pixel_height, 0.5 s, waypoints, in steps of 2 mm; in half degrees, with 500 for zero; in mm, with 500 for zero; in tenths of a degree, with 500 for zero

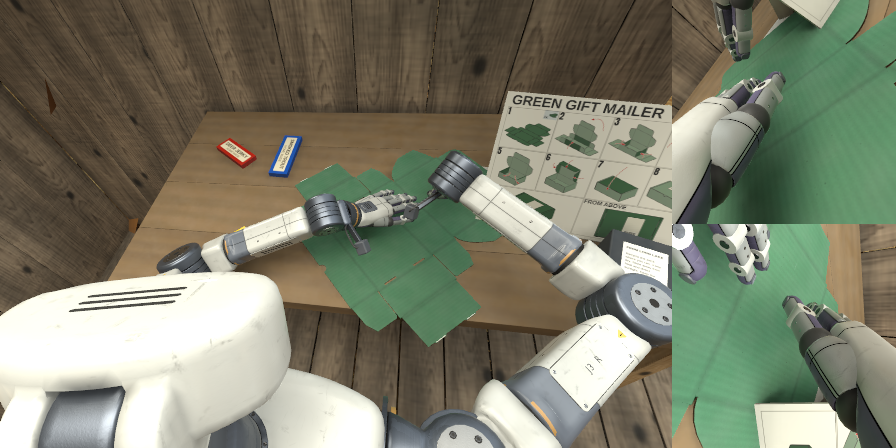R 234 662 526, 53 84 -6, -22 20 95, 30, tips 55 104 74, 27 143 97, 4 154 101, -18 145 98, -40 123 85. L 51 729 520, 20 97 13, -81 24 -53, 30, tips 55 -104 74, 27 -144 97, 4 -153 102, -17 -143 100, -40 -123 85. Base. Camera 1533, -8 80 60, 100 10 0

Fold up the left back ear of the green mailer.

R466167455477521442500t500501500i500500500m500500500r500500500l500500500 L383230402500500499500t500500500i500500500m500500500r500498496l500500500 B500500500
